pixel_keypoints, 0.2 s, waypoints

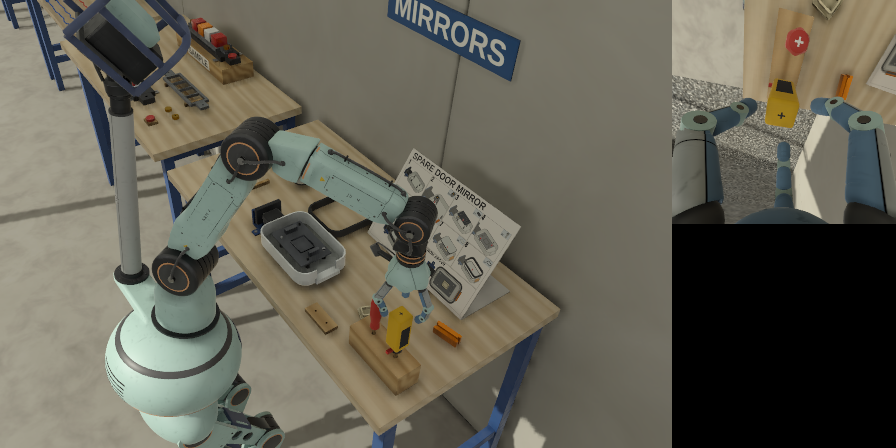R 148 183 1317, -2 75 66, 96 -17 23, 69, tips 0 -42 147, 37 21 147, -37 21 147. Base. Camera 1241, 2 -76 -65

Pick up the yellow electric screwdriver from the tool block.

R570569504545632503584619504t500500500i500500500m500500500 B500500500
